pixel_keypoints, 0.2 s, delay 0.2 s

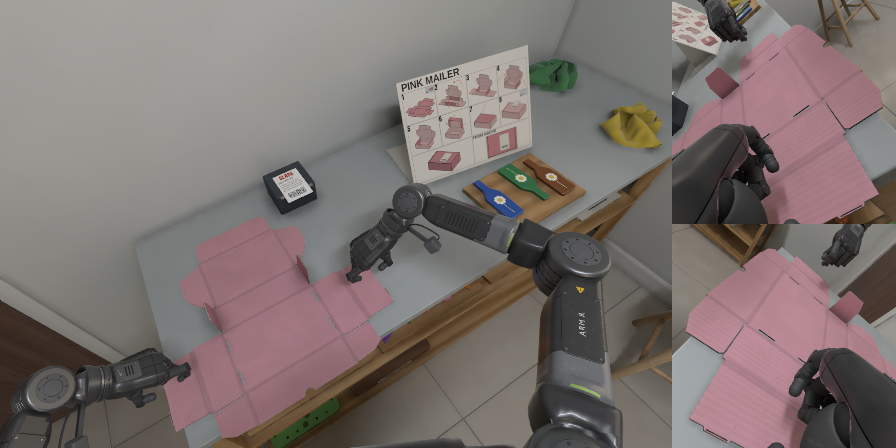R 81 123 873, 3 63 77, -88 38 -27, 29, tips 16 16 107, 16 77 108, 6 44 74, -10 40 66, -21 39 59. L -342 338 748, 12 59 80, -83 50 -24, 30, tips 16 -16 107, 16 -77 108, 6 -44 74, -10 -40 66, -22 -39 59. Base. Camera 1561, -8 -62 -78

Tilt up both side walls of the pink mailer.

R537542532544576530525590528t500500500i500500500m500500500r500500500l500500500 L307731533325764528350740529t500500500i500500500m500500500l500500500 B500500500
